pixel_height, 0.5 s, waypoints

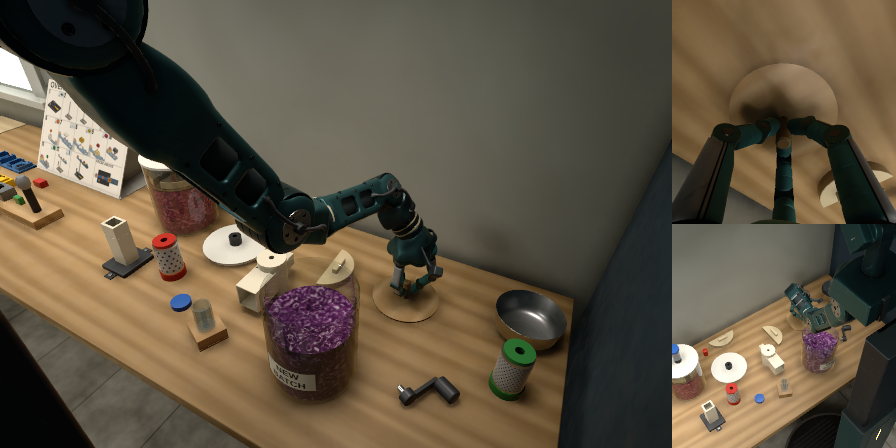R 154 636 652, 0 100 0, -99 0 17, 11, tips 0 -15 151, 11 6 151, -11 7 151. Base. Camera 671, 0 58 81, 100 0 0

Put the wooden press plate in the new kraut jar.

R407276065500499500489t500513494i483490490m517490490 B500500500
